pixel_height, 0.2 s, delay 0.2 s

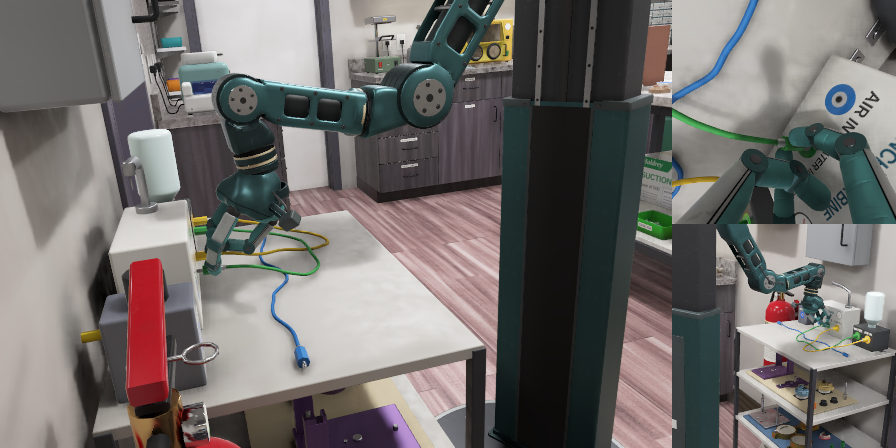R -192 304 724, -50 86 -12, -84 -51 -20, 22, tips 0 29 104, 13 7 149, -12 7 148. Base. Camera 350, -2 33 94, 100 7 0

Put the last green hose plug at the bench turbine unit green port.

R212266047501500495485i486491491m514492490 B500500500
